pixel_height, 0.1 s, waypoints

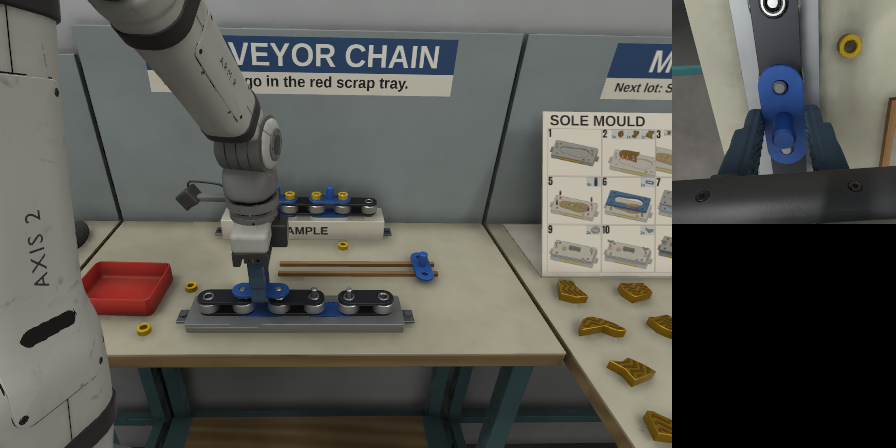R -106 393 495, 0 100 0, -3 0 100, 31. Camera 457, 1 50 87, 100 -2 0

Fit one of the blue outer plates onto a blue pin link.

R260288055500499500497
